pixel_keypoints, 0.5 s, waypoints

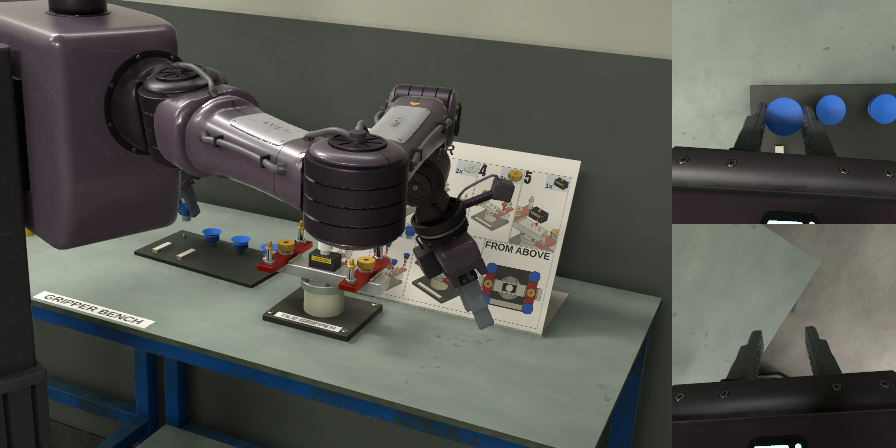R 183 111 1249, 39 83 39, 19 35 -92, 43. L -297 -33 1901, 22 75 62, 80 22 -55, 35. Base. Camera 714, 3 -94 -35

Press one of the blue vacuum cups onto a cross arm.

R607512500 L375389421401472423395468416 B500500500
